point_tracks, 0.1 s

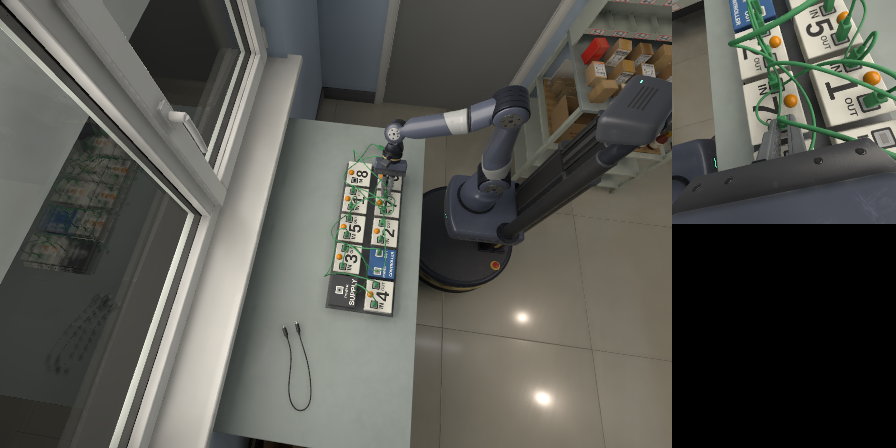R 184 -121 1233, -8 84 53, -99 -13 5, 12. Base. Camera 1935, -1 -38 -93
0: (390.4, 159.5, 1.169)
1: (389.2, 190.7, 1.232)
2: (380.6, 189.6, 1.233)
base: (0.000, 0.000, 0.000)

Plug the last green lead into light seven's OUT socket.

0: (390.1, 161.2, 1.178)
1: (387.5, 191.9, 1.241)
2: (382.0, 191.2, 1.242)
